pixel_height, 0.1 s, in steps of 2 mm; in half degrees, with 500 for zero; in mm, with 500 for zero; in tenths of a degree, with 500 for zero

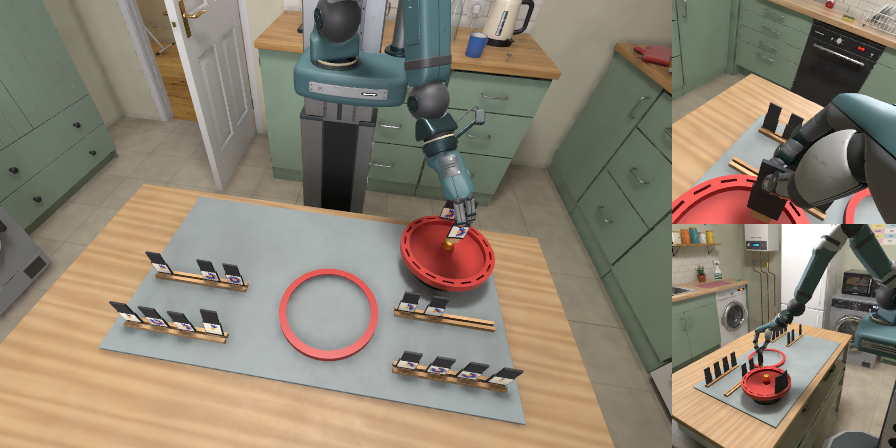R 282 453 472, 43 90 -5, -6 -2 -100, 0, tips 15 40 124, 20 55 125, 4 55 125. Base. Camera 1479, 3 72 69, 100 -5 0

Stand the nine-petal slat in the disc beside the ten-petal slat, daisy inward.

R462207514500498500500t501510496i500493497m500496499 B500500500
